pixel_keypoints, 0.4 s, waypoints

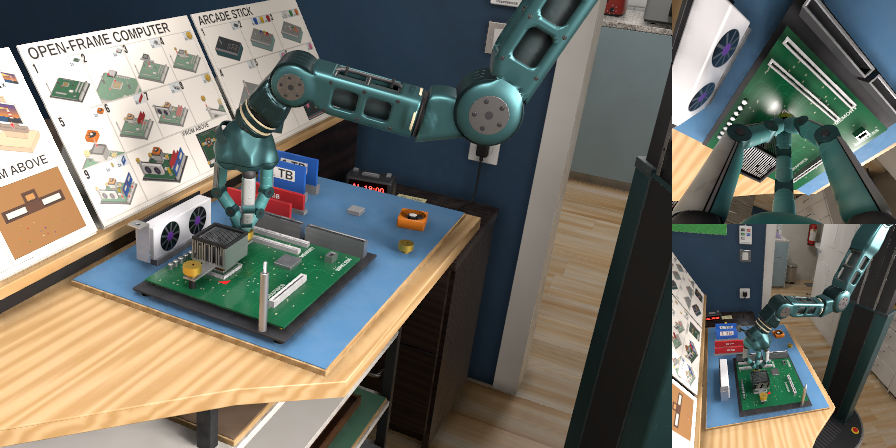R -141 -5 1140, -8 91 42, 95 19 -24, 0, tips 0 -7 152, 6 4 152, -7 4 152. Base. Camera 563, 7 -91 -41

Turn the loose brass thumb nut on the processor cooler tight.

R410397505405503510413511499t500517491i480489486m519489487
